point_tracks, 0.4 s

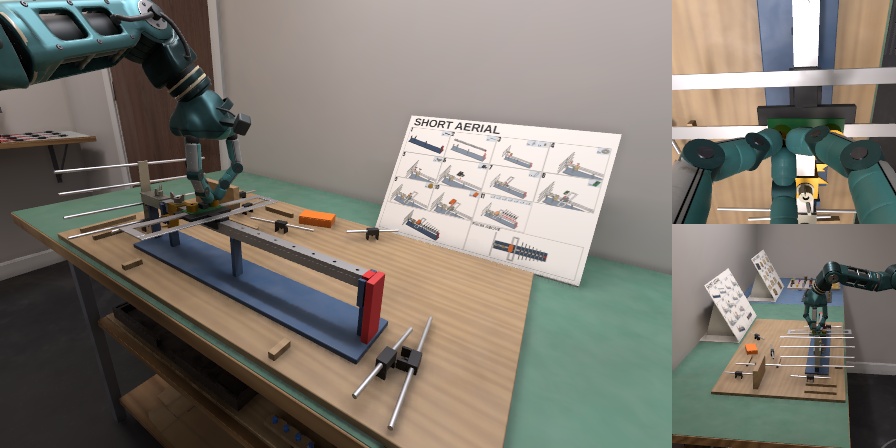R -212 -54 555, -6 92 38, -91 11 -40, 3, tips 0 -11 152, 9 5 153, -7 4 151. Base. Camera 315, 5 -92 -38
0: (202.7, 117.0, 0.509)
1: (216.8, 190.6, 0.560)
2: (202.4, 191.6, 0.551)
3: (0.000, -0.011, 0.152)
4: (0.009, 0.005, 0.153)
5: (-0.007, 0.004, 0.151)
base: (0.000, 0.000, 0.000)

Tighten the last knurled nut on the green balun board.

0: (204.1, 120.4, 0.512)
1: (216.7, 195.4, 0.552)
2: (205.9, 192.4, 0.564)
3: (0.000, -0.011, 0.153)
4: (0.009, 0.006, 0.152)
5: (-0.012, 0.007, 0.154)
